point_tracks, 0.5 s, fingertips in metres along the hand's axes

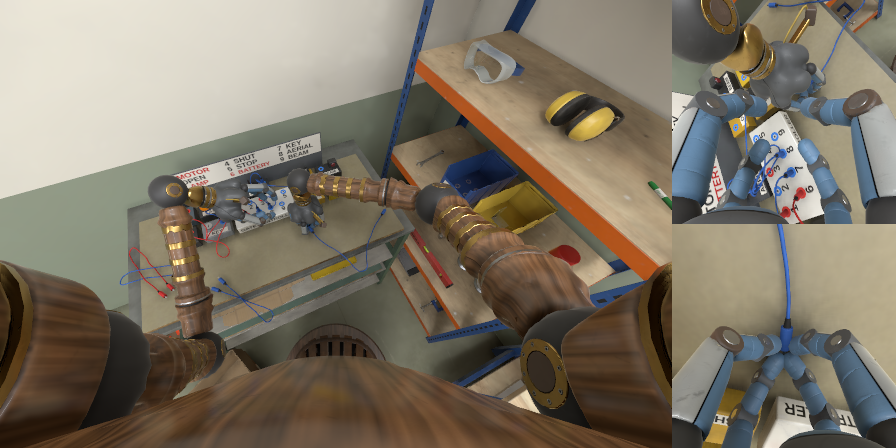R -117 5 1012, 0 50 87, -100 -5 3, 8, tips 0 -17 176, 18 3 177, 0 10 173, -11 0 174. L -234 -61 808, 62 6 78, 47 76 -44, 58, tips 0 39 179, 39 0 179, 0 -39 179, -39 0 179. Base. Head 0 60. Camera 918, 0 -50 -87
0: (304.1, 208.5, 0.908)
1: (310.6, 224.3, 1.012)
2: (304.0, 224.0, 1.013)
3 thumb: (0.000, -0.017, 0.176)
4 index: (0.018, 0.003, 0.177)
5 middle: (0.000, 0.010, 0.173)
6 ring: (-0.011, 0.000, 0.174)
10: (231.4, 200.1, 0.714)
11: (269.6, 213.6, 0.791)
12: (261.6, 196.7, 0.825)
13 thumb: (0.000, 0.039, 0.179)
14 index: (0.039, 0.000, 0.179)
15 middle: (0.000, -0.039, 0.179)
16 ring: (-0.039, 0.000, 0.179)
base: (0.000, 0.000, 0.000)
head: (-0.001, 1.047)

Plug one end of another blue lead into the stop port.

0: (304.2, 208.5, 0.908)
1: (309.6, 224.2, 1.011)
2: (304.9, 224.0, 1.012)
3 thumb: (0.000, -0.012, 0.174)
4 index: (0.008, -0.004, 0.172)
5 middle: (0.000, 0.006, 0.171)
6 ring: (-0.008, 0.000, 0.172)
10: (231.4, 200.1, 0.714)
11: (269.6, 213.6, 0.790)
12: (261.6, 196.8, 0.824)
13 thumb: (0.000, 0.038, 0.179)
16 ring: (-0.040, 0.000, 0.179)
head: (0.001, 1.048)
